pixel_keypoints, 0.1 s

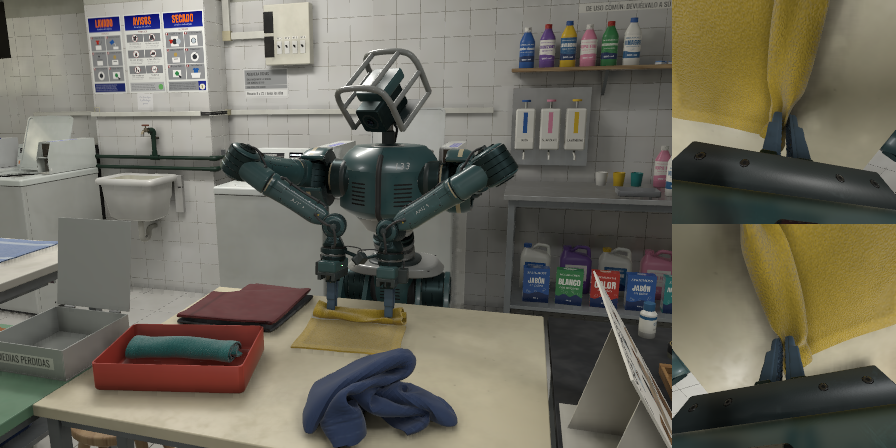R -10 211 1545, -3 100 9, -32 7 -94, 6. L 136 223 1499, -1 100 9, 30 -8 95, 8. Base. Camera 1397, -2 -98 -22

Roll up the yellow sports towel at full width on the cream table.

R494552486497614499493621495 L551562486553626496551631501 B500500500
